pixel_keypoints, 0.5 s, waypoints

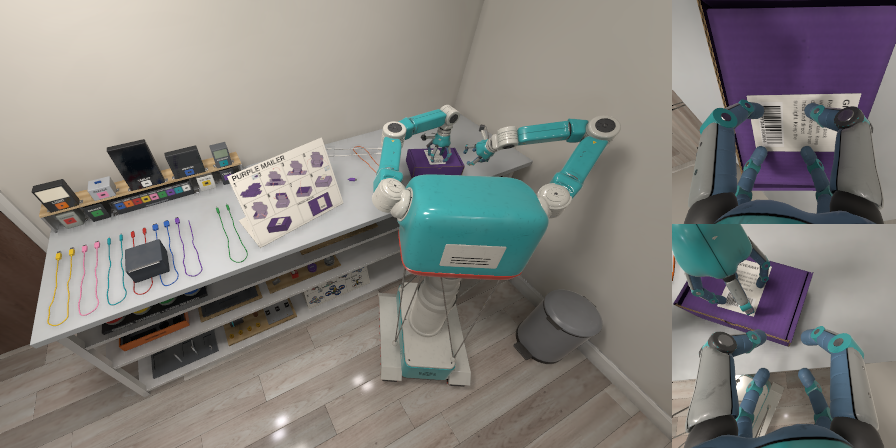R 606 -303 1409, -22 12 97, 86 49 13, 54, tips 0 -34 123, 33 0 123, 0 33 123, -33 0 123. L 486 -323 1519, 0 69 72, -74 -49 46, 63, tips 0 38 123, 37 0 123, 0 -38 123, -37 0 123. Base. Camera 973, 0 -69 -73

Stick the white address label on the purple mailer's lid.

R654377489625382488646402492t500481500i520500500m500519500r481500500 L598349468583379477605392462t500519500i519500500m500481500r481500501 B500500500
